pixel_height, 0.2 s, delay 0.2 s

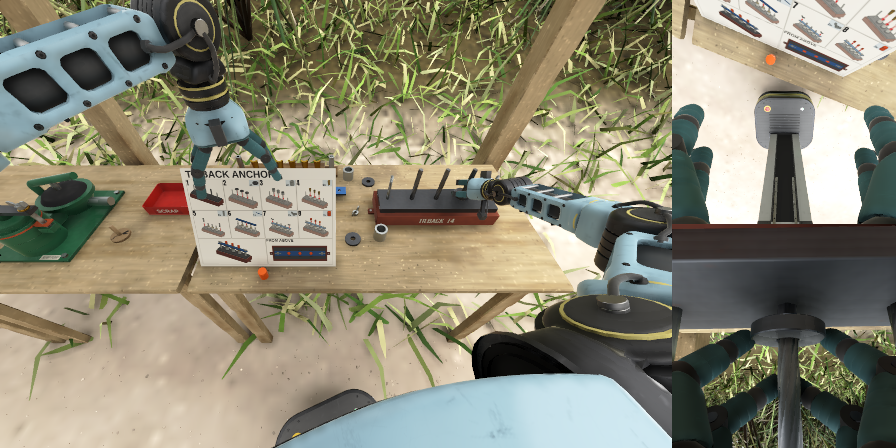R 438 563 624, -1 64 77, -100 -1 -1, 46, tips 18 -28 131, 19 34 131, -19 7 126, -19 -7 126. L -178 288 349, 0 100 0, 93 0 36, 112, tips 19 66 131, 19 -66 131, -19 -66 131, -19 66 131. Base. Camera 676, 0 77 64, 100 0 0

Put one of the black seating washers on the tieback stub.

R462190097500500500485t500514497i500475494m500498499r500502499 L237176388500500500500
